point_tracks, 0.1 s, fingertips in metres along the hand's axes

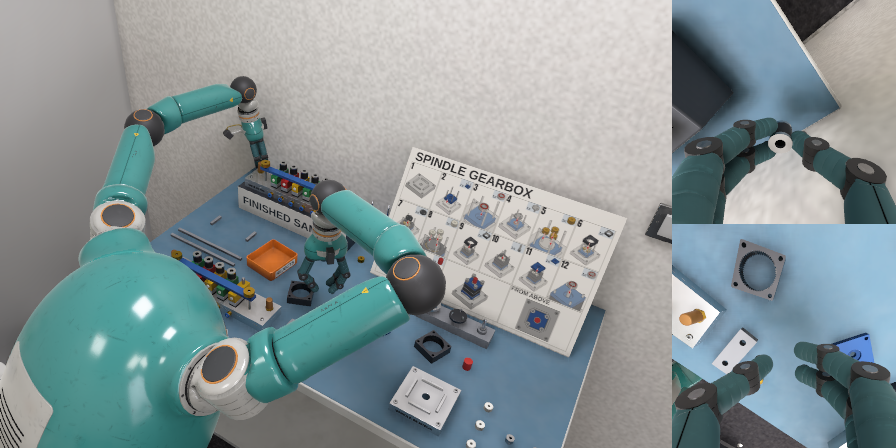R -28 133 1284, -6 78 62, 97 -10 23, 18, tips 0 -19 146, 12 17 146, -12 17 147. L -226 -189 1746, 11 74 66, -32 -61 73, 10, tips 0 13 145, 12 -14 147, -12 -14 146. Base. Camera 1014, 7 -78 -62
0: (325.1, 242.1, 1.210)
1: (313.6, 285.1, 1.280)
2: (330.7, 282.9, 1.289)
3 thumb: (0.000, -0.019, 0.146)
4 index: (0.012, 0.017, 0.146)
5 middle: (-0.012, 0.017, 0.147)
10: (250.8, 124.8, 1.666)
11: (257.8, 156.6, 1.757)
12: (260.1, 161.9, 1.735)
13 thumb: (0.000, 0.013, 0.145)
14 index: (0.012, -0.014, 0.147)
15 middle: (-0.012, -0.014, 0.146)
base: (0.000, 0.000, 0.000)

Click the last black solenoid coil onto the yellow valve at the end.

0: (325.0, 242.1, 1.210)
1: (313.6, 285.1, 1.280)
2: (330.6, 282.9, 1.289)
3 thumb: (0.000, -0.019, 0.145)
5 middle: (-0.012, 0.017, 0.146)
10: (245.8, 114.8, 1.622)
11: (253.9, 149.1, 1.708)
12: (255.0, 152.7, 1.693)
13 thumb: (0.000, 0.002, 0.141)
14 index: (0.012, -0.003, 0.143)
15 middle: (-0.012, -0.005, 0.143)
